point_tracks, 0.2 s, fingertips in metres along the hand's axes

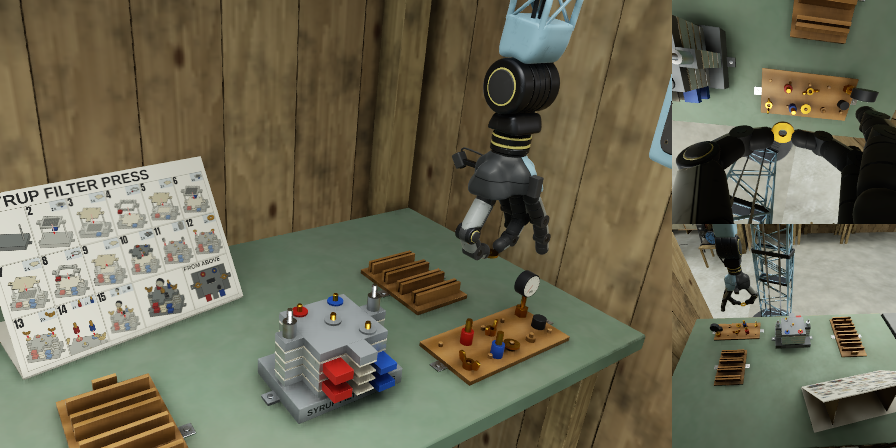R 260 47 964, -5 91 41, 80 -21 56, 20, tips 0 -24 158, 30 100 174, 0 19 160, -30 101 173. Base. Camera 1481, 6 -91 -40
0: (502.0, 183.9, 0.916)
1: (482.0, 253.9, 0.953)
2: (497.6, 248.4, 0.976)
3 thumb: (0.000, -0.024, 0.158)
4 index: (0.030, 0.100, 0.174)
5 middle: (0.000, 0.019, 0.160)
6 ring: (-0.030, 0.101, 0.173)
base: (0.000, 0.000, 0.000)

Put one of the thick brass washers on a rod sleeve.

0: (469.2, 186.4, 0.896)
1: (455.0, 257.6, 0.935)
2: (462.0, 252.5, 0.954)
3 thumb: (0.000, -0.022, 0.156)
4 index: (0.030, 0.100, 0.173)
5 middle: (0.000, 0.015, 0.158)
